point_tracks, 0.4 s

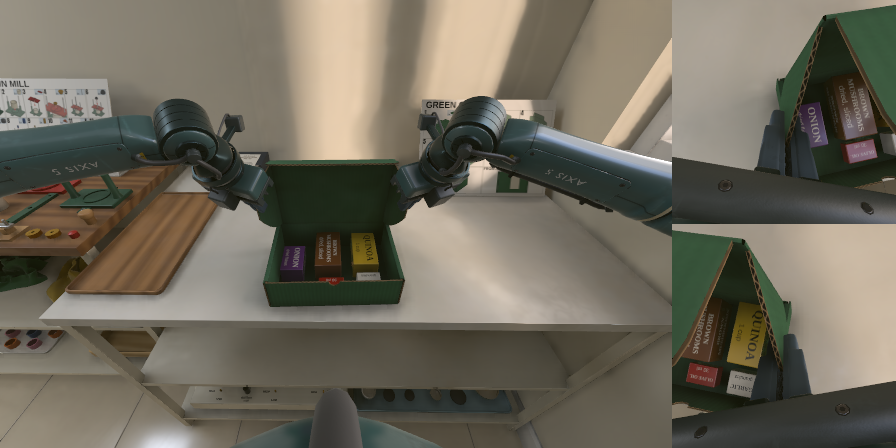R 139 -41 516, -16 36 92, 92 -28 27, 2. L -152 -37 511, 15 35 92, 93 27 -25, 2. Base. Head 0 39. Camera 475, 0 -78 -63
0: (436.0, 168.7, 0.406)
1: (400.1, 203.8, 0.513)
2: (409.5, 200.9, 0.519)
10: (224.6, 171.4, 0.400)
11: (262.6, 205.5, 0.508)
12: (253.0, 202.8, 0.513)
base: (0.000, 0.000, 0.000)
head: (-0.001, 0.681)

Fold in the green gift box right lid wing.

0: (409.9, 211.7, 0.389)
1: (388.1, 220.6, 0.509)
2: (398.4, 220.7, 0.509)
10: (251.2, 214.8, 0.385)
11: (275.2, 222.7, 0.505)
12: (264.8, 223.1, 0.504)
head: (-0.002, 0.681)
